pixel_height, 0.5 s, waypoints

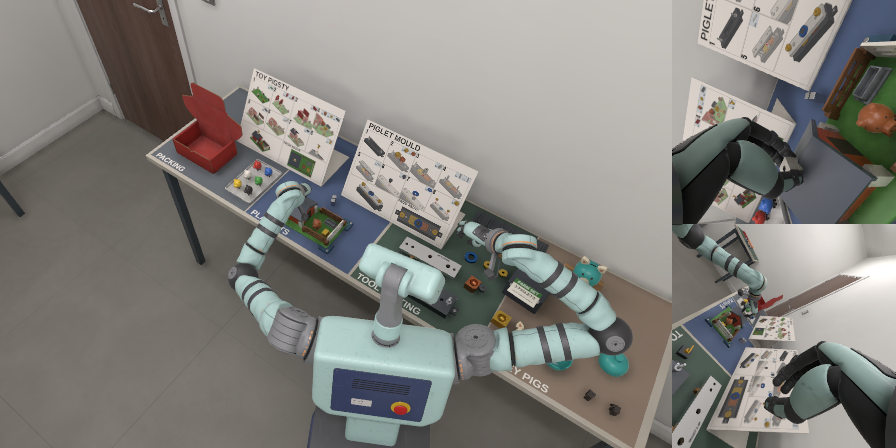R 373 1088 784, 1 91 42, -68 -30 67, 14, tips 13 26 104, 18 52 105, 3 53 105. L -102 1329 1114, -28 92 26, -57 6 -82, 12, tips 14 -27 104, 19 -52 105, 4 -52 105. Base. Camera 1420, 2 80 60, 100 -2 0

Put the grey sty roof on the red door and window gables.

R465237332500500500499t500500500m500500500 L298199090500500500504t500502500i500498500m500498500 B500500500
